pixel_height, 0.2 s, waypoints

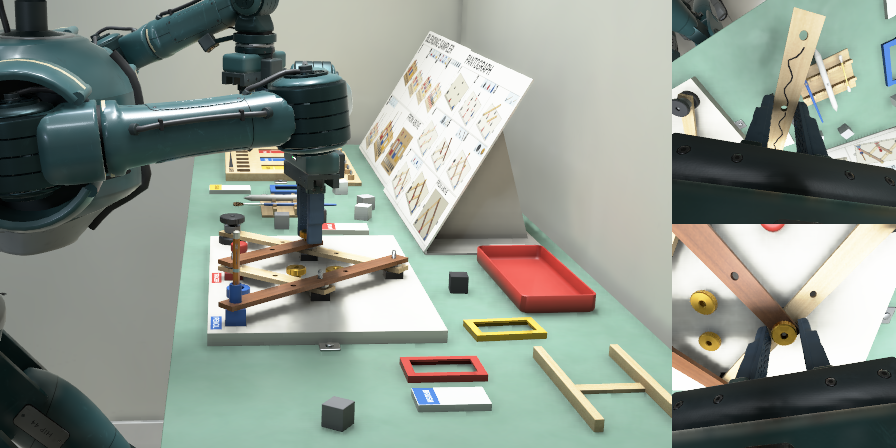R -28 402 1528, 0 100 0, -33 0 94, 32. L -126 302 1809, 0 100 0, 56 0 83, 25. Base. Camera 442, 1 25 97, 100 -2 0

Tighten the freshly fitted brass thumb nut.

R308230040500545500468 L253126139500501500495 B500500500
